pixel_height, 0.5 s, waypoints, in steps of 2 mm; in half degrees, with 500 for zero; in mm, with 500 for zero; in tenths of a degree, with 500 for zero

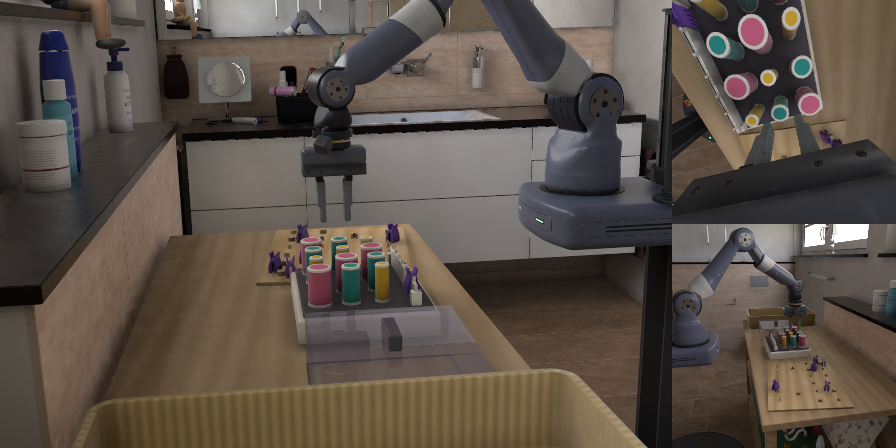R -11 316 1414, 0 100 0, -99 0 -11, 32. Base. Camera 1256, -1 23 97, 100 3 0

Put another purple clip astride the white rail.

R292221451501499500500 B500500500
